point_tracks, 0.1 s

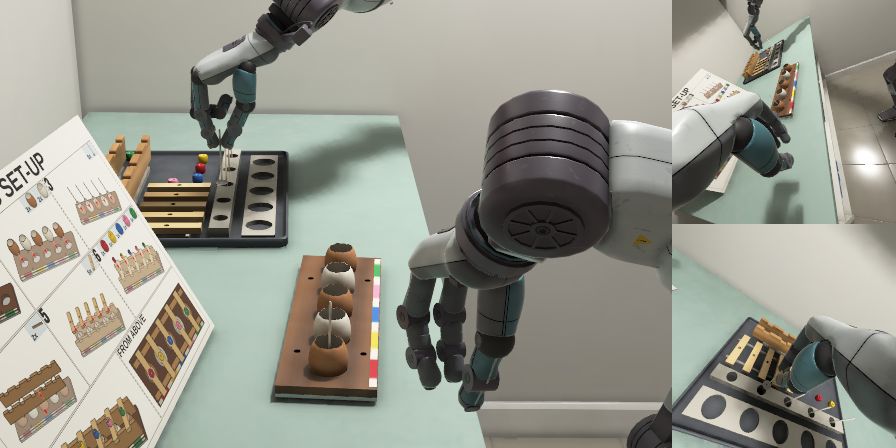R -180 -136 1447, -10 92 38, -100 -9 -4, 0, tips 21 47 153, 25 68 155, 9 55 90. L 103 128 786, -1 92 39, 41 36 -84, 20, tips 21 -38 153, 30 -78 155, 6 -78 154. Base. Camera 559, 2 -92 -38
0: (223.5, 59.1, 1.402)
1: (225.8, 135.9, 1.447)
2: (213.0, 134.7, 1.447)
3: (0.021, 0.047, 0.153)
4: (0.025, 0.068, 0.155)
5: (0.009, 0.055, 0.090)
10: (467.4, 244.9, 0.740)
11: (470.1, 386.7, 0.769)
12: (445.7, 363.4, 0.803)
13: (0.021, -0.038, 0.153)
14: (0.030, -0.078, 0.155)
15: (0.006, -0.078, 0.154)
base: (0.000, 0.000, 0.000)

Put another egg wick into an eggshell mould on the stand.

0: (223.0, 50.6, 1.396)
1: (225.8, 128.0, 1.442)
2: (212.8, 126.8, 1.442)
3: (0.022, 0.048, 0.153)
4: (0.025, 0.068, 0.154)
10: (467.4, 245.8, 0.740)
11: (470.5, 387.5, 0.770)
12: (445.8, 364.0, 0.803)
